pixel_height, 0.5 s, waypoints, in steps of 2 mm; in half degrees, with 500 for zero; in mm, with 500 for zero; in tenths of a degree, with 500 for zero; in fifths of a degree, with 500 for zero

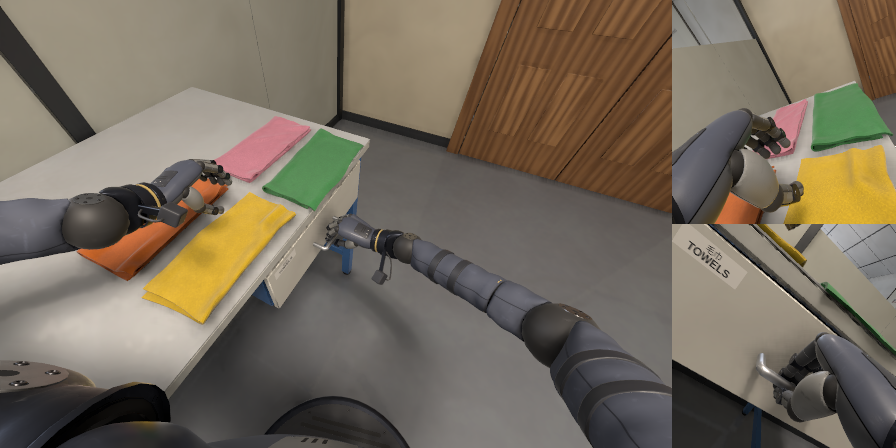R -14 613 455, -56 77 31, -67 -64 37, 0, tips 14 41 122, 19 50 124, 4 48 123, -12 50 121, -28 58 109. L -234 386 402, 30 86 42, -10 47 -88, 44, tips 15 -17 124, 21 -76 125, 4 -77 125, -13 -77 121, -28 -79 109. Base. Head 12 50. Camera 1279, 0 77 64, 100 0 0

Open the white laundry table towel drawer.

R342244334500501500500t505524489i501485493m500496498r501496498l501498499 L221194447500500500501t500500500i500500500m500500500r500500500l500500500 B500500500
